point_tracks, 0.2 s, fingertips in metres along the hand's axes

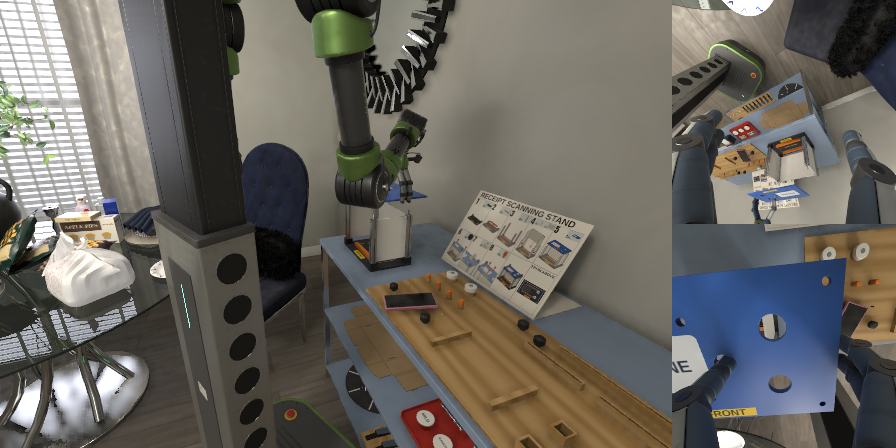R 202 -102 1104, 2 94 33, 33 30 -90, 105, tips 0 -60 146, 12 62 147, -12 62 147. L -424 -264 1295, 33 91 23, 29 -33 90, 126, tips 0 75 145, 12 -74 147, -12 -74 147. Base. Camera 582, -2 -94 -34
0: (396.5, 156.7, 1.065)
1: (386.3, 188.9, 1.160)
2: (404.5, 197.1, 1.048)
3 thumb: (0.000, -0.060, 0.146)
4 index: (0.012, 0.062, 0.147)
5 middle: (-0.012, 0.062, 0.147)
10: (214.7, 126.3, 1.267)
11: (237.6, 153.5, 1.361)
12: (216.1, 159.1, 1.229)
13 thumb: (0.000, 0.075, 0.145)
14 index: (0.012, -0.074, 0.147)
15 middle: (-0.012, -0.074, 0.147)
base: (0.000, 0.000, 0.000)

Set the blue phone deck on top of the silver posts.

0: (388.9, 157.0, 1.125)
1: (380.5, 187.6, 1.215)
2: (395.1, 194.8, 1.117)
3 thumb: (0.000, -0.031, 0.146)
4 index: (0.012, 0.036, 0.149)
5 middle: (-0.012, 0.036, 0.149)
10: (214.6, 126.3, 1.267)
11: (237.6, 153.5, 1.360)
12: (216.0, 159.1, 1.229)
